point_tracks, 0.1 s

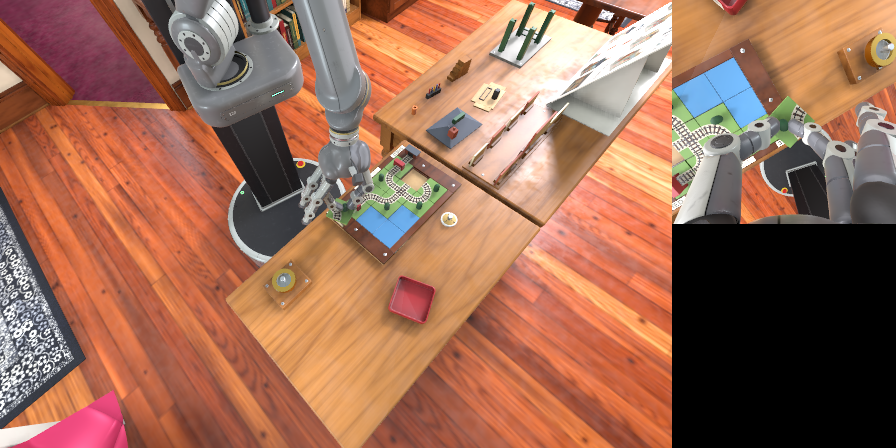R 22 -51 755, 3 70 71, -98 17 -13, 9, tips 0 -17 175, 30 101 174, 0 15 178, -30 100 174. Base. Camera 753, -9 -45 -89
0: (343.5, 160.9, 0.670)
1: (349.7, 201.3, 0.757)
2: (338.3, 203.2, 0.753)
3: (0.000, -0.017, 0.175)
4: (0.030, 0.101, 0.174)
5: (0.000, 0.015, 0.178)
6: (-0.030, 0.100, 0.174)
base: (0.000, 0.000, 0.000)

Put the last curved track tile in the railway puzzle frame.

0: (352.5, 153.4, 0.676)
1: (357.4, 194.4, 0.762)
2: (349.9, 196.6, 0.758)
3: (0.000, -0.006, 0.171)
4: (0.030, 0.100, 0.174)
5: (0.000, -0.002, 0.171)
6: (-0.030, 0.099, 0.175)
